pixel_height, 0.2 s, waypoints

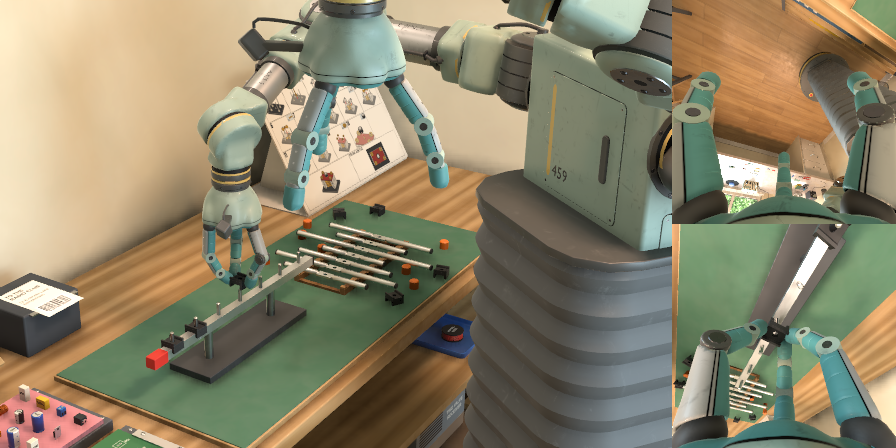R -152 776 1576, 0 100 0, -84 0 54, 16, tips 0 -30 148, 7 5 147, -7 5 147. L 17 371 975, 0 100 0, -38 0 92, 142, tips 0 82 147, 71 -41 147, -71 -41 147. Base. Camera 906, 0 40 92, 100 -1 0

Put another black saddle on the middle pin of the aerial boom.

R233276123500502500485t500512496i495493496m505492496 L349169534500500500500 B501500500
